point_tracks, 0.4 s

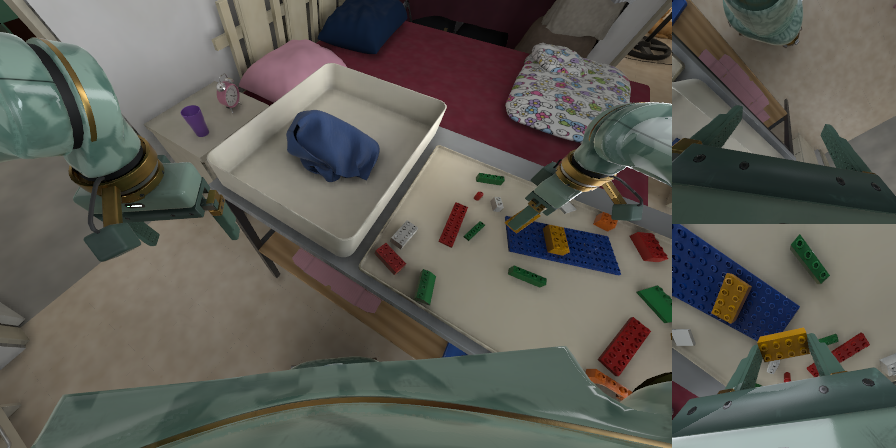R 404 -17 514, -1 52 86, -85 44 -27, 63. L -213 14 359, 0 51 86, -100 7 -4, 110. Base. Camera 511, 0 -51 -86
0: (574.5, 176.4, 0.411)
1: (538.3, 206.7, 0.525)
2: (513.4, 223.7, 0.502)
10: (132.7, 178.6, 0.256)
11: (145.7, 235.9, 0.357)
12: (235.4, 229.4, 0.362)
base: (0.000, 0.000, 0.000)

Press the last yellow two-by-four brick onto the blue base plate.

0: (637.4, 188.5, 0.399)
1: (575.7, 212.5, 0.518)
2: (575.6, 239.8, 0.484)
10: (132.7, 178.6, 0.256)
11: (145.6, 235.9, 0.357)
12: (235.4, 229.4, 0.362)
